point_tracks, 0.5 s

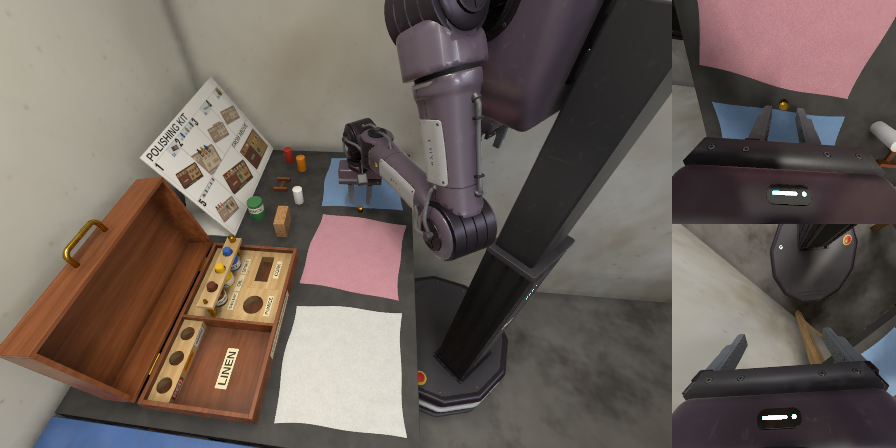R 428 -209 939, 5 67 74, -80 47 -37, 110. L 69 -70 922, 5 67 74, -99 -3 10, 34. Base. Camera 1508, -5 -67 -74
0: (496.7, 111.9, 0.850)
1: (497.3, 141.9, 0.963)
2: (469.0, 159.4, 0.914)
10: (359.4, 164.1, 0.834)
11: (349.6, 198.0, 0.925)
12: (368.9, 198.4, 0.920)
base: (0.000, 0.000, 0.000)

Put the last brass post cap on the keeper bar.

0: (496.6, 111.9, 0.850)
1: (497.3, 141.9, 0.963)
2: (468.9, 159.4, 0.914)
10: (359.3, 173.4, 0.858)
11: (349.7, 205.5, 0.949)
12: (368.5, 206.0, 0.944)
